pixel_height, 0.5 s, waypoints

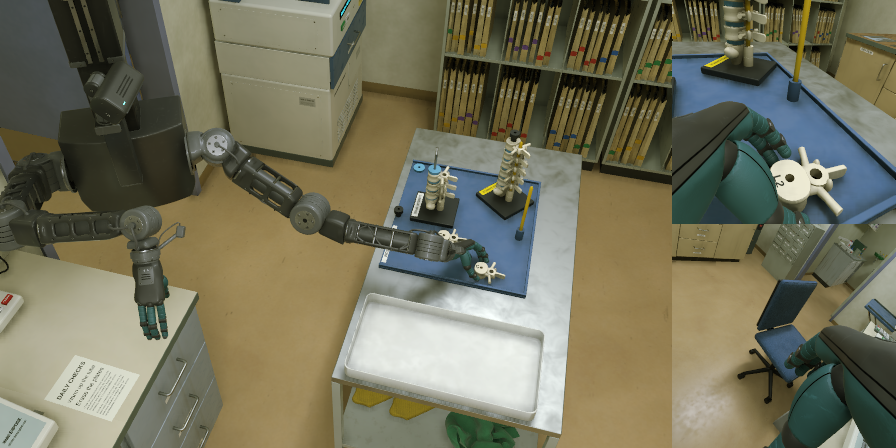R -423 1278 939, 3 100 -2, 9 -3 -100, 96, tips 15 -12 123, 21 106 124, 4 106 125, -13 107 122. L 395 1574 1308, 57 78 -26, -42 0 -91, 58, tips 15 -10 124, 24 -83 125, 6 -84 125, -10 -40 66. Base. Camera 1604, -1 72 69, 100 2 0

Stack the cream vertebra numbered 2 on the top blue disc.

R163313326t500500500 L479267030500500500483t500492500i500510500m500510500r500500500
